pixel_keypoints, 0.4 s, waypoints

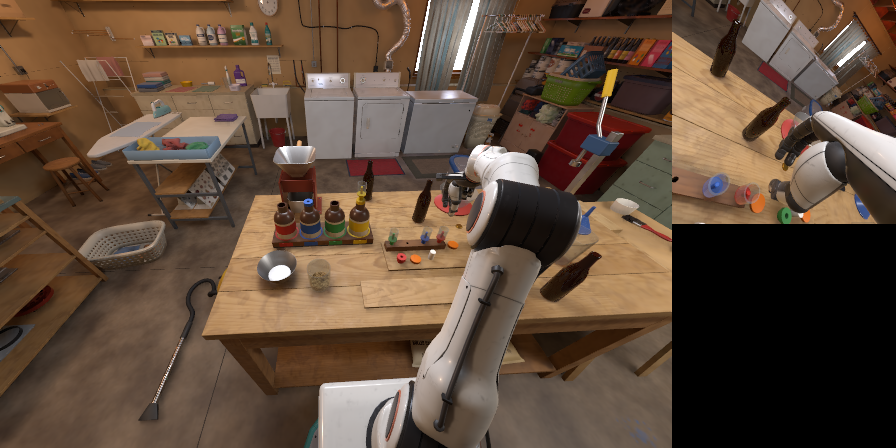R 457 -66 896, 12 76 64, 19 -65 74, 35, tips 22 38 176, 34 94 178, 9 95 178, -14 57 93, -30 55 85. Base. Camera 748, 0 -75 -66

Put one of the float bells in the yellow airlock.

R652458529646499529643489518t500500500i500500500m500500500r500499500l500500500
